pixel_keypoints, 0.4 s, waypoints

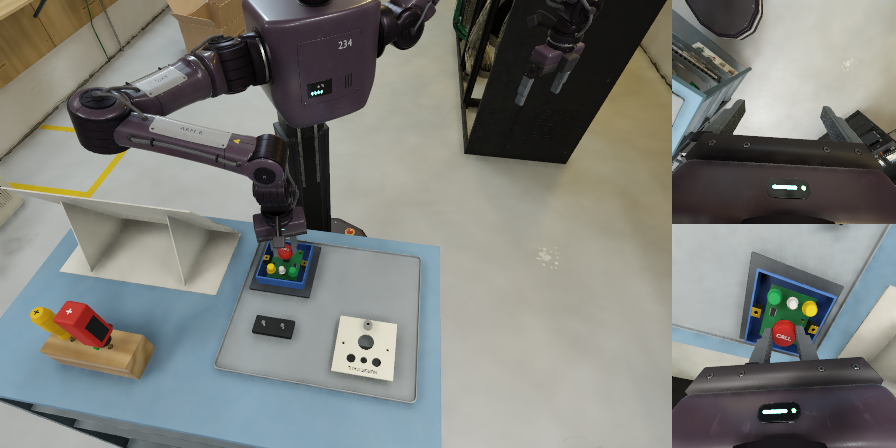R -123 61 911, 0 63 77, -97 18 -14, 33. L 507 -327 945, 0 63 78, 89 -35 28, 110. Base. Camera 822, -1 -63 -78

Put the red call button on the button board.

R442488502452535500445537505 L722233500 B500500500
